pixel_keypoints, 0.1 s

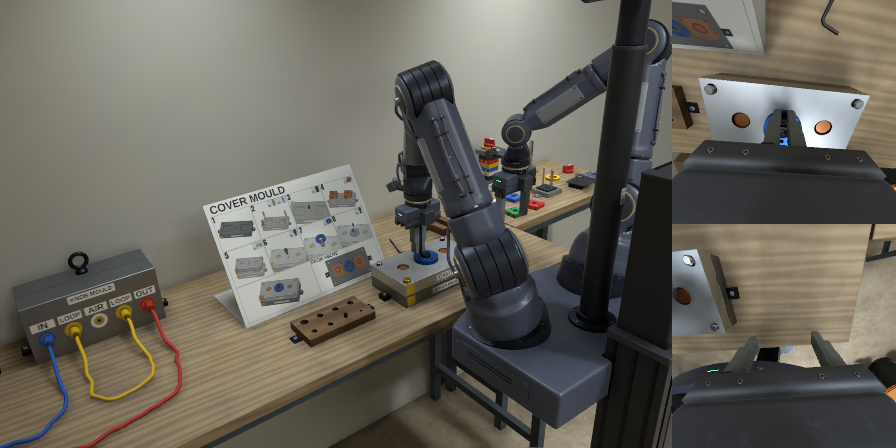R 455 -24 1433, 7 91 41, 83 -28 48, 77. L 209 59 1409, 7 91 41, 83 -28 48, 8. Base. Camera 732, -7 -91 -41

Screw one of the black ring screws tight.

R676419500 L581467501586531496577532505 B500500500
